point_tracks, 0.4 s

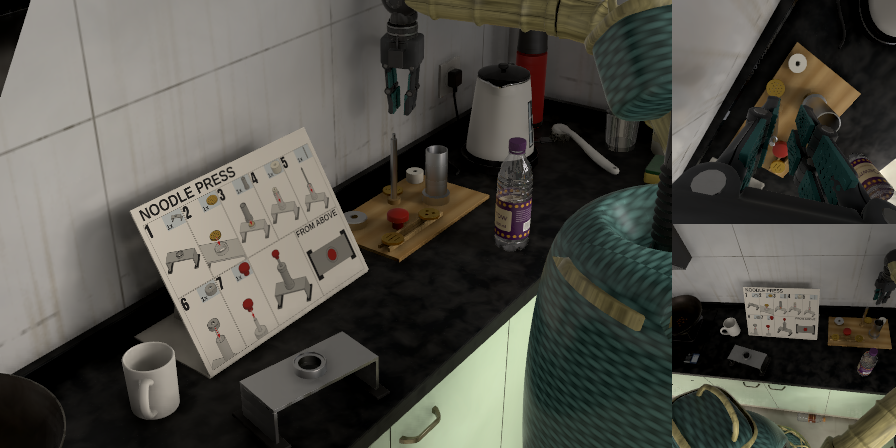R 140 -256 2023, 3 88 48, 94 14 -32, 21. Base. Camera 1770, -3 -88 -48
0: (401.3, 46.8, 1.966)
1: (391.9, 100.6, 2.030)
2: (410.5, 102.6, 2.017)
base: (0.000, 0.000, 0.000)

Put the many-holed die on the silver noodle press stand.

0: (399.3, 80.5, 2.014)
1: (382.8, 130.5, 2.087)
2: (415.9, 135.9, 2.056)
